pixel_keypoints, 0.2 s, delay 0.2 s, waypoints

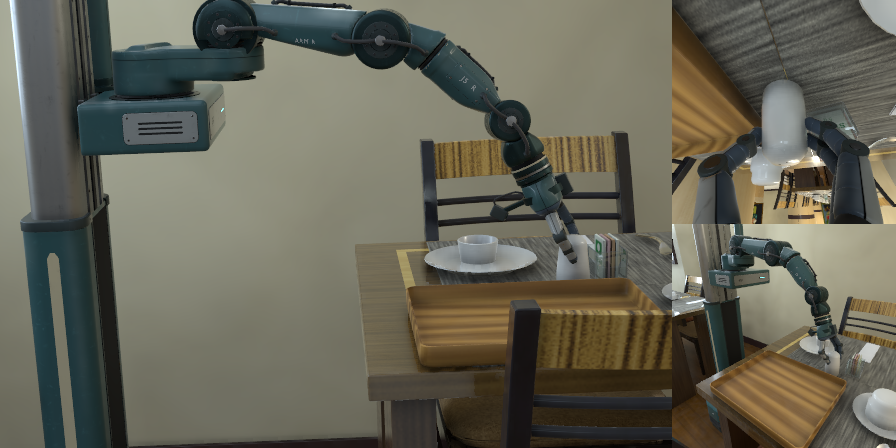R 368 41 1695, 46 88 9, 25 -23 94, 37, tips 0 -26 122, 10 26 123, -10 25 123. Camera 495, -4 -97 -22

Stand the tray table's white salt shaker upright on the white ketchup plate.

R697414498731521502732511494t500516495i500487497m500488497
